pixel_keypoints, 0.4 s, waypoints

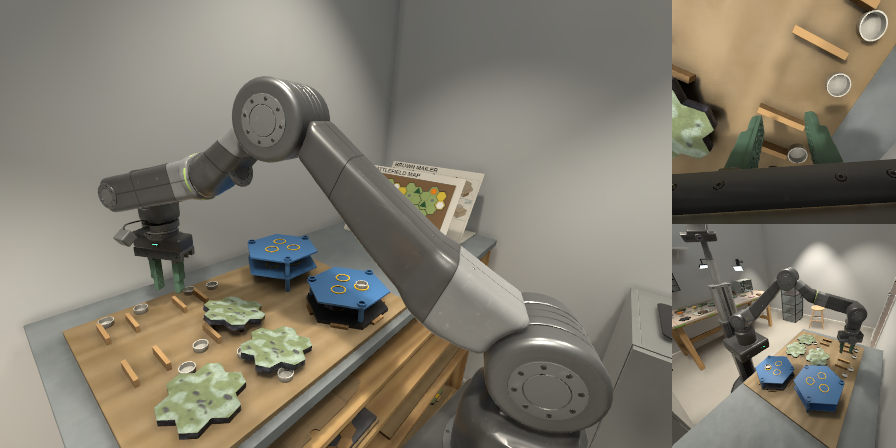R -372 136 713, -4 95 32, -98 -10 17, 40. Base. Camera 458, 5 -95 -32

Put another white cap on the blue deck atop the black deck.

R294528499315605499291599499 B500500500
